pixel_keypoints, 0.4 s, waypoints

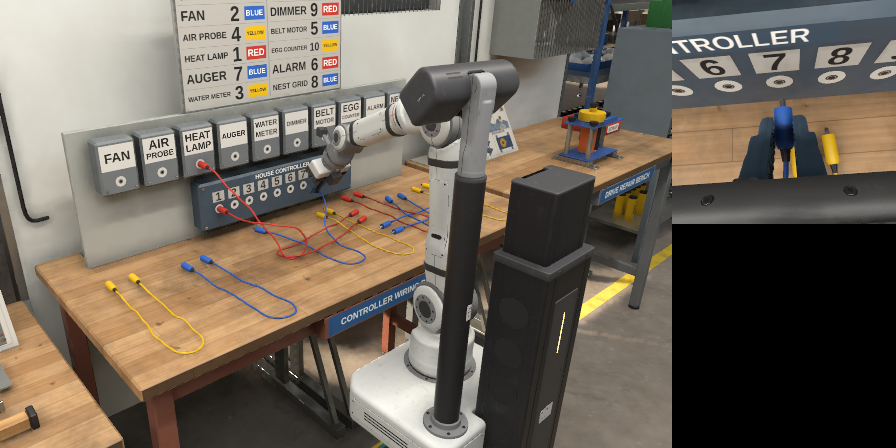R -62 -102 1656, -43 51 75, 75 -26 60, 15. Base. Camera 661, 1 -92 -40

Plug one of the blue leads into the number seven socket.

R493406502473445505479441499 B500500500
